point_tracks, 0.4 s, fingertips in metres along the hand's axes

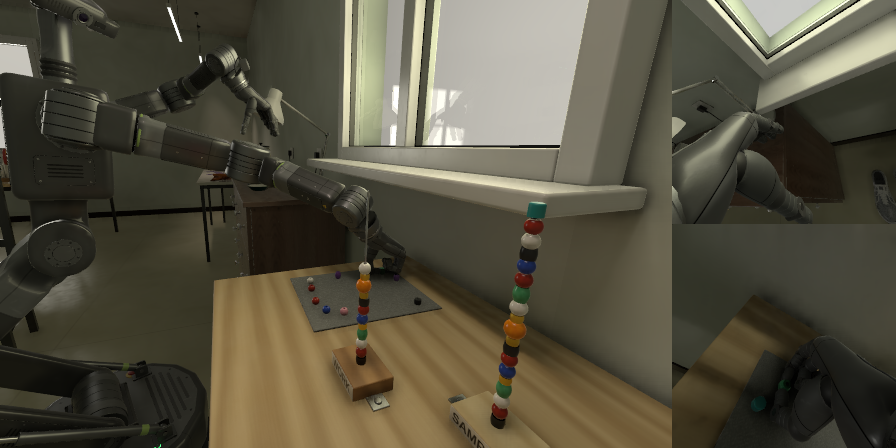R 120 131 768, -6 93 37, 95 -6 30, 3, tips 18 33 106, 19 58 108, 7 43 71, -10 40 63, -21 40 57. L -247 -301 977, -2 97 25, -74 15 -65, 96, tips 15 12 123, 21 -106 124, 4 -106 125, -13 -107 122, -28 -104 102. Camera 315, 2 -97 -25
0: (387.6, 231.2, 0.723)
1: (377.6, 274.6, 0.764)
2: (385.7, 273.6, 0.771)
3 thumb: (0.018, 0.033, 0.106)
4 index: (0.019, 0.058, 0.108)
5 middle: (0.007, 0.043, 0.071)
6 ring: (-0.010, 0.040, 0.063)
7 little: (-0.021, 0.040, 0.057)
10: (257.6, 91.0, 0.947)
11: (242.5, 129.8, 0.939)
12: (274.8, 131.5, 1.015)
13 thumb: (0.015, 0.012, 0.123)
14 index: (0.021, -0.106, 0.124)
15 middle: (0.004, -0.106, 0.125)
16 ring: (-0.013, -0.107, 0.122)
17 little: (-0.028, -0.104, 0.102)

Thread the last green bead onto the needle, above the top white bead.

0: (386.3, 222.0, 0.705)
1: (376.6, 266.9, 0.747)
2: (383.9, 266.1, 0.753)
3 thumb: (0.018, 0.034, 0.105)
4 index: (0.019, 0.054, 0.106)
5 middle: (0.007, 0.043, 0.067)
6 ring: (-0.010, 0.040, 0.060)
7 little: (-0.021, 0.041, 0.054)
10: (257.5, 91.0, 0.947)
11: (242.4, 129.8, 0.939)
12: (274.8, 131.5, 1.015)
